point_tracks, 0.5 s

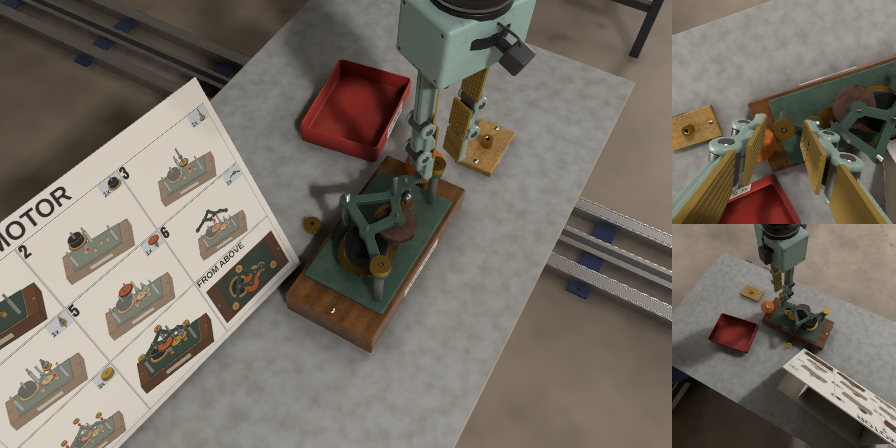R 134 -96 902, -1 58 81, -83 45 -33, 42. Camera 834, 0 -58 -81
0: (452.0, 79.1, 0.805)
1: (457.2, 139.1, 0.913)
2: (419.5, 158.9, 0.892)

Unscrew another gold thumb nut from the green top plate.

0: (449.5, 87.2, 0.815)
1: (455.5, 145.3, 0.923)
2: (418.1, 165.1, 0.903)
